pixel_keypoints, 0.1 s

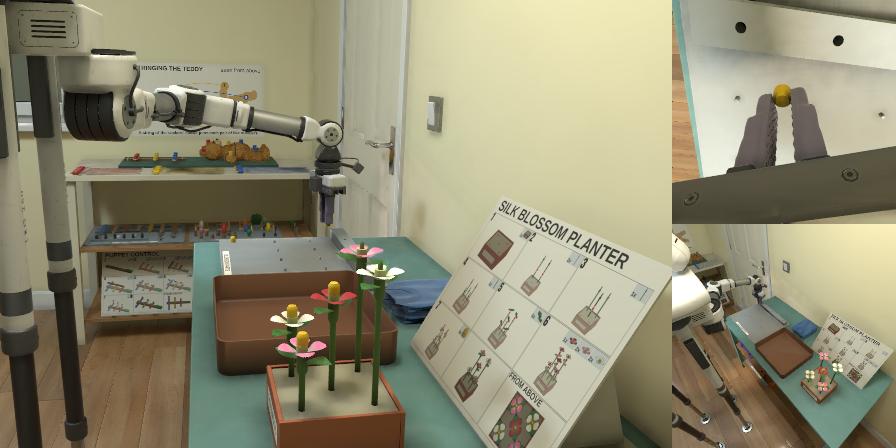R -25 -14 1704, -3 97 24, 52 22 -83, 13. Base. Camera 466, 2 -97 -23

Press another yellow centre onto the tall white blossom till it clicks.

R493417472488484471494488474 B500500500
